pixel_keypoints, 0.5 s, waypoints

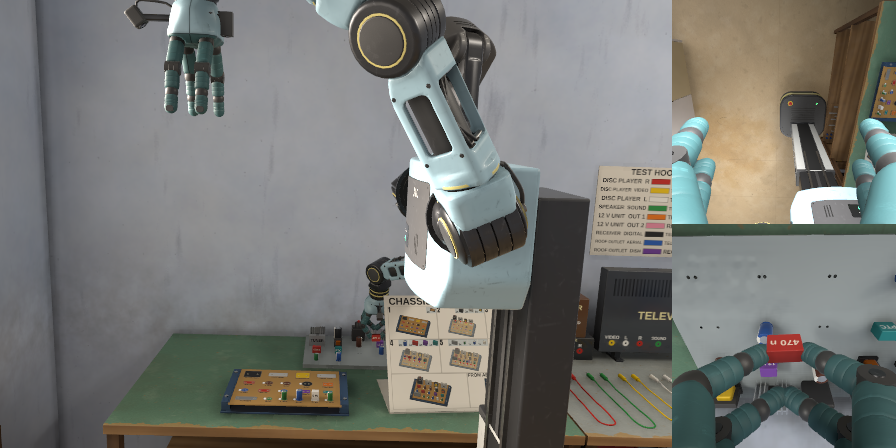R 125 334 1729, -3 89 45, -100 -3 -2, 19, tips 18 -17 129, 19 19 131, -19 5 125, -19 -4 126. L -190 -162 757, -3 99 16, -4 -17 99, 112, tips 19 66 131, 19 -66 131, -19 -66 131, -19 66 131. Base. Camera 702, 3 -99 -17

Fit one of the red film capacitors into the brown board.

R480621435483672437475672437t500534480i500451459m500467472r500533470 L360185499371325500350318499 B500500500
